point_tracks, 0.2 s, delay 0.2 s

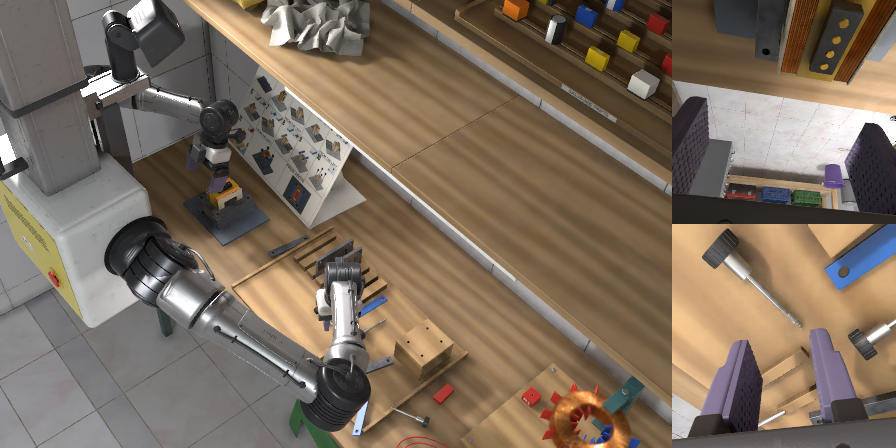R 0 223 1789, -8 61 79, 98 -7 16, 36. L -332 -121 1966, -29 79 55, 64 59 -50, 94. Base. Camera 1544, 3 -67 -74
0: (339.6, 291.7, 1.694)
1: (323.0, 320.9, 1.784)
2: (346.8, 318.7, 1.793)
10: (213.7, 134.9, 1.901)
11: (216.4, 187.8, 1.938)
12: (191.6, 162.8, 1.995)
base: (0.000, 0.000, 0.000)

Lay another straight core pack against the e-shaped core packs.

0: (344.9, 300.5, 1.681)
1: (328.6, 327.4, 1.775)
2: (352.7, 331.3, 1.773)
10: (213.7, 135.0, 1.901)
11: (216.4, 187.8, 1.938)
12: (191.6, 162.8, 1.995)
